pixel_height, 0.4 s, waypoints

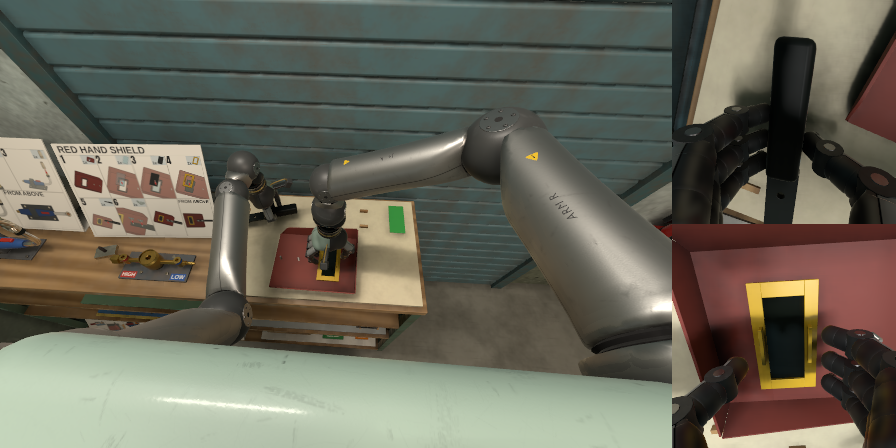R -17 699 339, -1 100 1, -100 -1 6, 61, tips 0 -39 145, 23 39 146, 0 39 147, -23 39 146. L -206 706 499, 9 99 13, 23 10 -97, 23, tips 0 22 144, 23 -18 147, 0 -18 147, -23 -18 146. Base. Head 4 57. Camera 770, 0 84 54, 100 0 0

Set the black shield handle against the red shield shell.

R329253071500500500501i500500500m500500500r500499500 L268214065491446499485t500480492i500510496m500510496r500510497 B500500500 E499500
